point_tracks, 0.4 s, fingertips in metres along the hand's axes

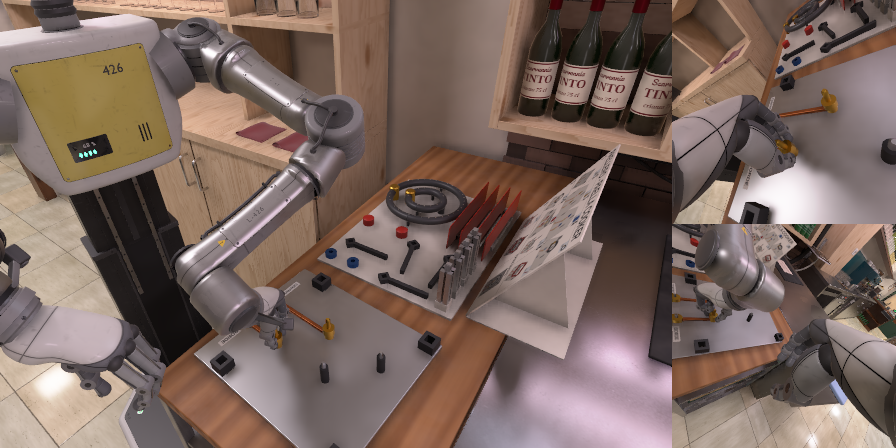R -269 204 524, 5 82 57, 100 -6 0, 38, tips 14 24 134, 25 78 135, 6 78 135, -11 78 131. L -118 219 804, 5 81 58, -14 58 -80, 17, tips 16 -34 134, 25 -67 136, 6 -67 136, -11 -47 60. Base. Camera 676, -5 -82 -58
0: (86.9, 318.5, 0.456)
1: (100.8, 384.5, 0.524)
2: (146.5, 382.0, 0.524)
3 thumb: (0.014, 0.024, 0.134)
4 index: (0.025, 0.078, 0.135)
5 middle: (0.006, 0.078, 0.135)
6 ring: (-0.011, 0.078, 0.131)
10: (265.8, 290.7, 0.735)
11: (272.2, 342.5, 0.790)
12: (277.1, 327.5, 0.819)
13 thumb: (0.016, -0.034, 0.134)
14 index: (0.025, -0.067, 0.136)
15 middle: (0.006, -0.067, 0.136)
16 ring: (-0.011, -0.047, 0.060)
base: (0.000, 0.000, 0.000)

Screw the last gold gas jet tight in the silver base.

0: (87.5, 318.5, 0.456)
1: (101.3, 384.5, 0.524)
2: (147.0, 382.0, 0.524)
3 thumb: (0.014, 0.023, 0.134)
4 index: (0.025, 0.078, 0.136)
10: (265.1, 291.0, 0.734)
11: (271.3, 343.1, 0.788)
12: (276.6, 327.3, 0.819)
13 thumb: (0.016, -0.033, 0.134)
14 index: (0.026, -0.068, 0.136)
15 middle: (0.006, -0.069, 0.136)
16 ring: (-0.011, -0.046, 0.061)
